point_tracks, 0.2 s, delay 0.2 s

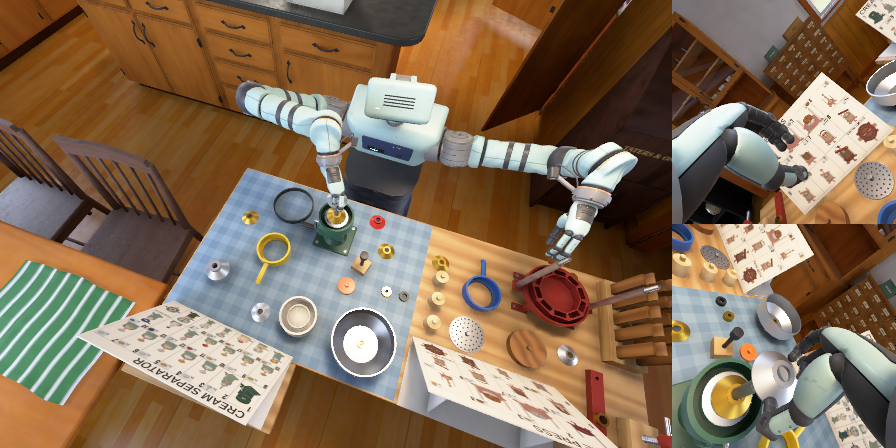R 0 -68 851, -4 48 88, 19 86 -46, 33, tips 13 8 92, 13 70 92, 5 37 53. L 490 54 681, -17 71 68, 37 -60 71, 28, tips 13 -19 105, 20 -60 105, 6 -60 106. Base. Camera 970, 3 -47 -88
0: (336.9, 172.8, 0.745)
1: (333.3, 191.7, 0.863)
2: (336.9, 207.0, 0.838)
3: (0.013, 0.008, 0.092)
4: (0.013, 0.070, 0.092)
5: (0.005, 0.037, 0.053)
10: (590.0, 207.5, 0.598)
11: (549.0, 240.1, 0.698)
12: (551.9, 253.9, 0.664)
13: (0.013, -0.019, 0.105)
14: (0.020, -0.060, 0.105)
15: (0.006, -0.060, 0.106)
base: (0.000, 0.000, 0.000)

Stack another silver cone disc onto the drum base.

0: (337.8, 175.2, 0.759)
1: (334.8, 195.3, 0.873)
2: (337.3, 206.2, 0.856)
3: (0.013, 0.015, 0.091)
4: (0.013, 0.063, 0.091)
10: (589.7, 207.9, 0.598)
11: (548.8, 240.4, 0.697)
12: (551.7, 254.2, 0.664)
